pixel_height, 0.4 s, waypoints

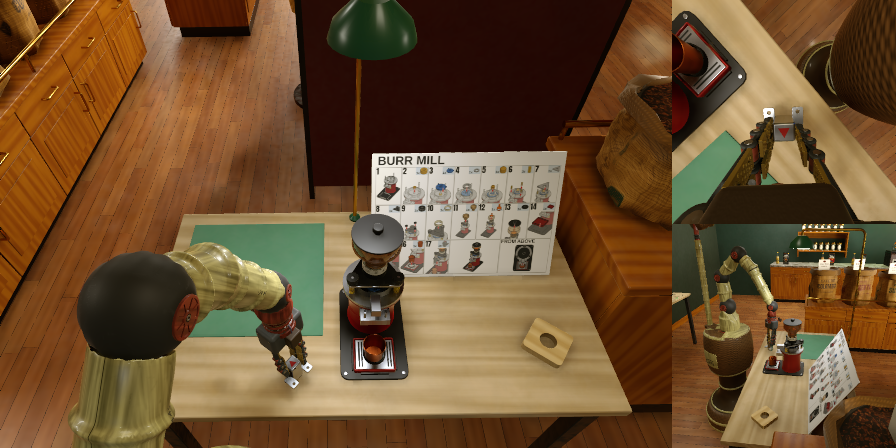R -118 999 459, 7 100 -5, -62 0 -78, 33. Base. Camera 1084, -1 75 67, 100 1 0

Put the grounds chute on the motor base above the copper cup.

R307352119499448500489 B500500500
